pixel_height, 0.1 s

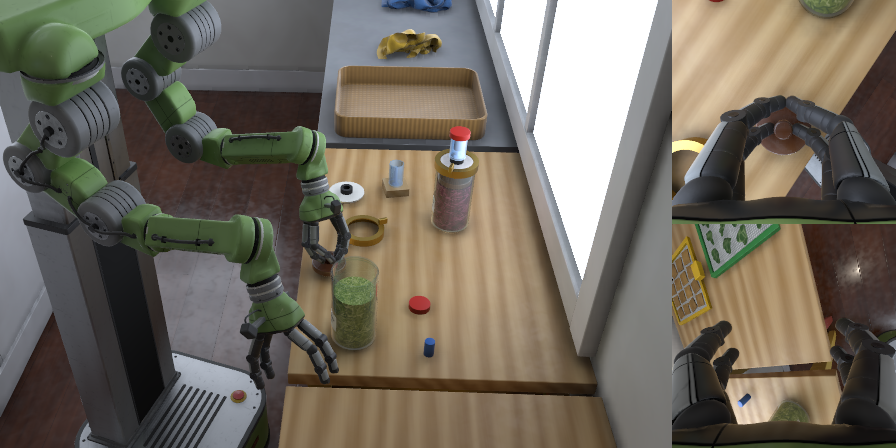R -69 990 867, 30 86 -40, -86 43 28, 116, tips 18 -66 147, 18 66 147, -18 66 147, -18 -66 147. L -8 1066 1277, 23 89 -40, -87 0 -49, 0, tips 18 8 146, 18 -5 146, -18 -18 147, -18 17 147. Base. Camera 1111, 0 61 80, 100 0 0

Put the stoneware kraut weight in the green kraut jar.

R294373121500500500500t500500500i500500500m500500500r500500500 L331249064500500500500t500498499i500503499m500506498r500495499 B500500500
